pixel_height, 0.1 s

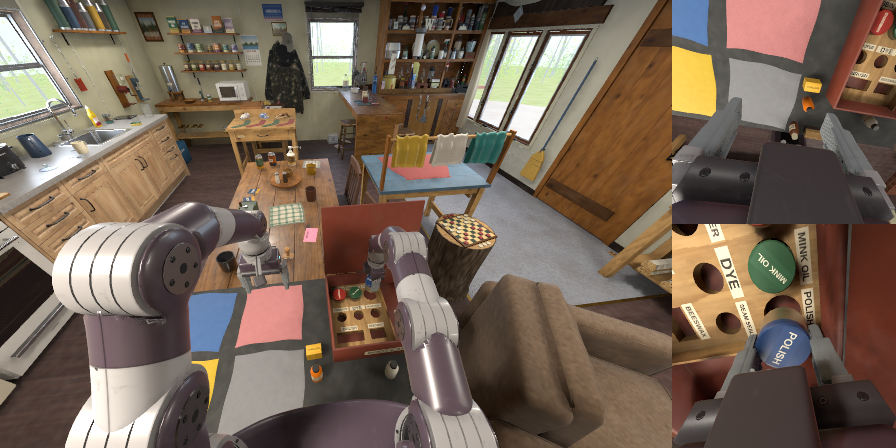R 154 786 571, 0 100 0, -12 0 99, 56. L -194 540 383, 0 100 0, 99 0 13, 94. Base. Camera 896, 0 63 77, 100 0 0

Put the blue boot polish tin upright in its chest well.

R372282105500500500495 L267284357 B500500500
